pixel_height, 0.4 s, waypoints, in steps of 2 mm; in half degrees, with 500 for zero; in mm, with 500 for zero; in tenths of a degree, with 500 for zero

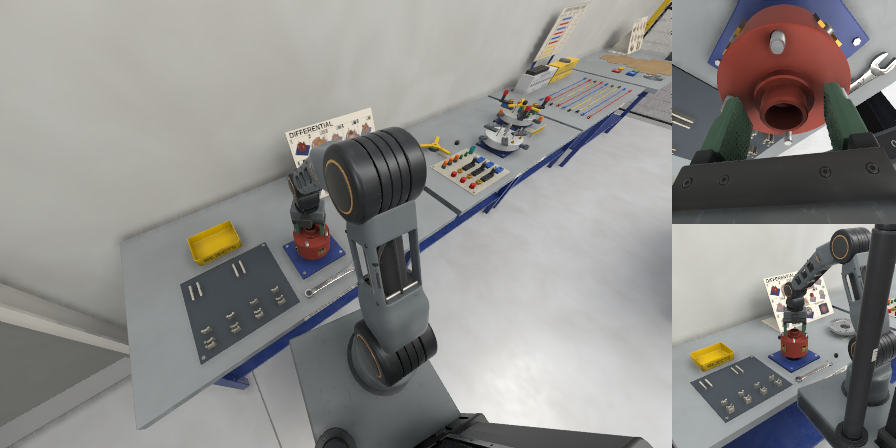R -83 571 453, 0 100 0, 100 0 -8, 68. Base. Camera 1564, 0 77 63, 100 0 0

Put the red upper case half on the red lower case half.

R310223506500500500509
